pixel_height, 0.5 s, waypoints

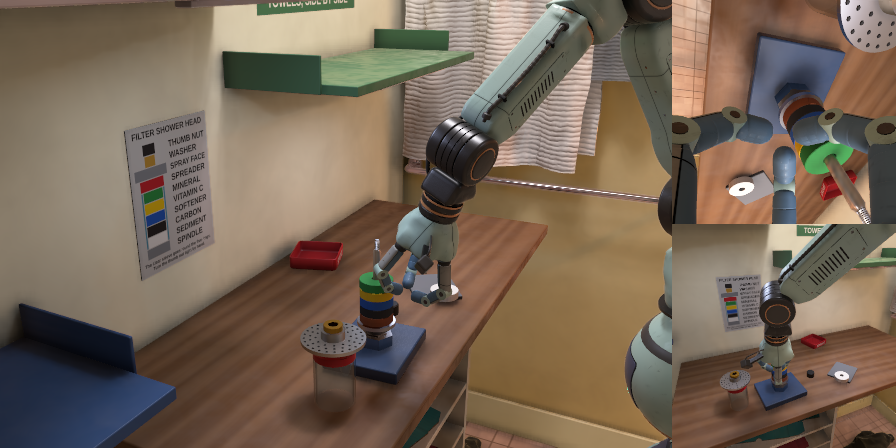R 103 455 950, -26 94 21, -72 -34 61, 17, tips 0 -18 133, 14 8 133, -14 8 133. Base. Camera 599, 0 34 94, 100 1 0

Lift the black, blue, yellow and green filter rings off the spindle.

R400299121507517505499t500502499i500500500m499500500 B499500500
